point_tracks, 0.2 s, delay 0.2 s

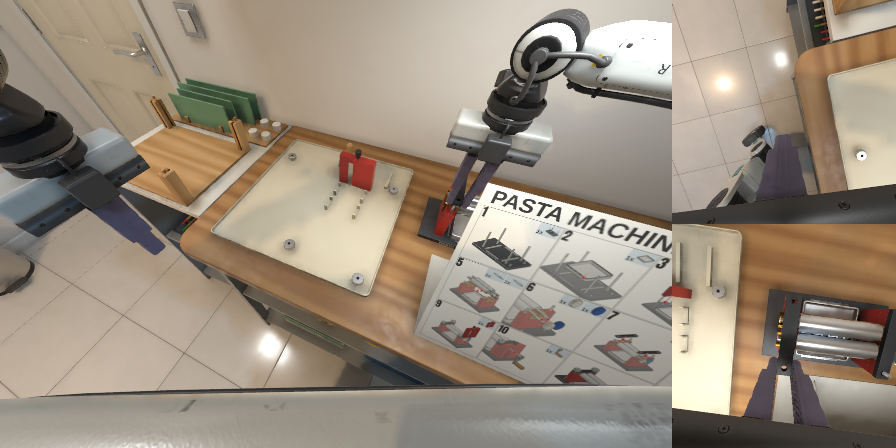R 254 -52 482, 1 61 80, 91 33 -26, 19. L -296 33 378, 1 61 79, 49 -70 53, 0. Base. Camera 488, 0 -61 -80
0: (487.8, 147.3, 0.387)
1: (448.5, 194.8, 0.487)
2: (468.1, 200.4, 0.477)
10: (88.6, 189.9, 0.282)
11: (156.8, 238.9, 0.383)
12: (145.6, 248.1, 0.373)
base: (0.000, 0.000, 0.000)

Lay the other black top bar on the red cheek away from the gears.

0: (483.7, 153.3, 0.398)
1: (450.7, 199.8, 0.496)
2: (460.6, 202.7, 0.491)
10: (88.7, 189.9, 0.283)
11: (156.8, 238.9, 0.383)
12: (145.6, 248.1, 0.373)
